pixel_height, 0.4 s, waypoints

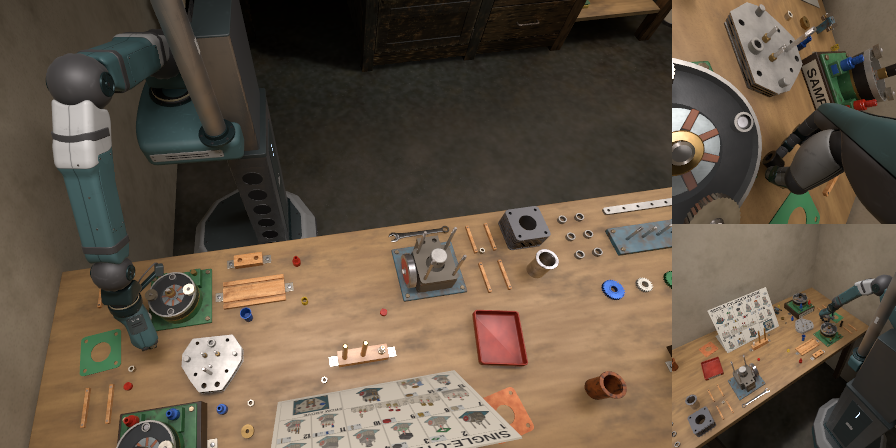R -462 976 245, -34 93 10, 43 25 -87, 6, tips 16 31 124, 16 61 125, 6 44 67. Base. Camera 1014, -1 87 49, 100 1 0

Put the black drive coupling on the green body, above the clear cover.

R137333080500500500494t501512496i502488496m500500497 B500500500
